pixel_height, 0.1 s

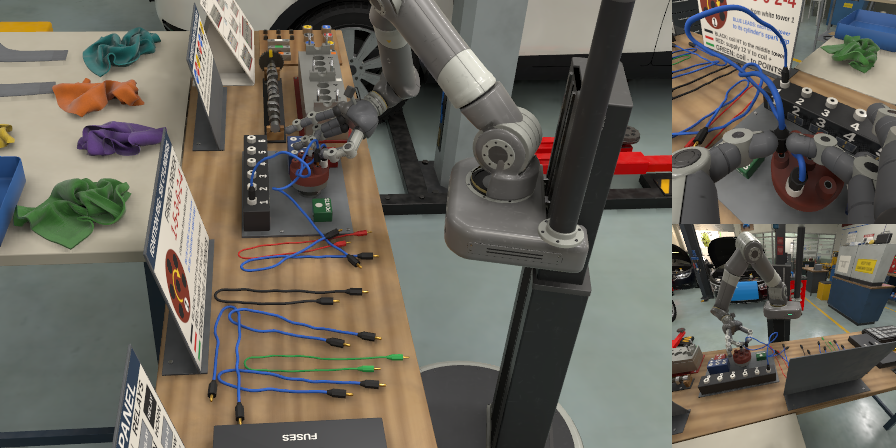R -9 1034 1683, -72 42 -56, -61 1 79, 7, tips 0 -18 160, 30 94 177, 0 12 162, -30 95 176. Base. Camera 1171, 2 60 80, 100 -3 0

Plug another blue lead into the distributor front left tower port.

R319151134500500499493t500519488i500500500m500473481r500500500 B500500500
